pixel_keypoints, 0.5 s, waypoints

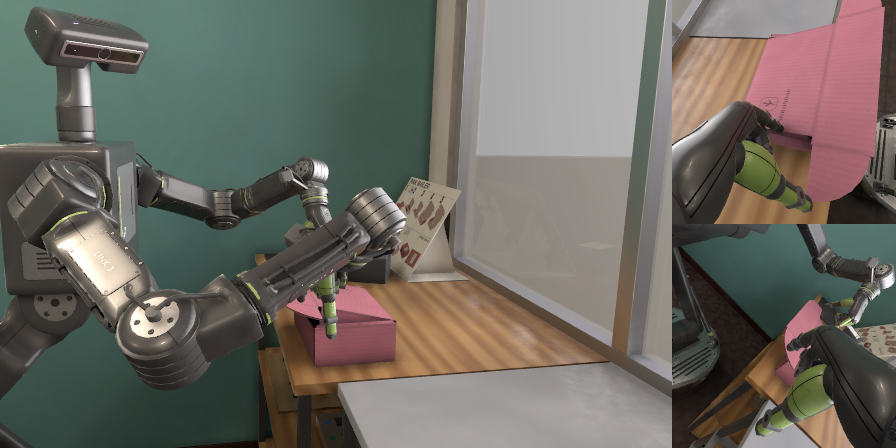R -32 137 884, -11 93 35, -45 -36 82, 68, tips 15 -9 124, 15 103 124, 6 44 74, -10 41 66, -21 39 59. L -64 93 1285, -38 92 10, -74 -37 56, 63, tips 15 9 124, 15 -93 127, 6 -43 74, -10 -40 66, -21 -39 60. Base. Camera 444, 2 -98 -17

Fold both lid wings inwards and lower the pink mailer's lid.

R471504632477615625457588613t500500500i500500501m500500500r500500500l500500499 L484490509454559497487574502t500499500i500498499m500500499r500500499l500500500 B500500500
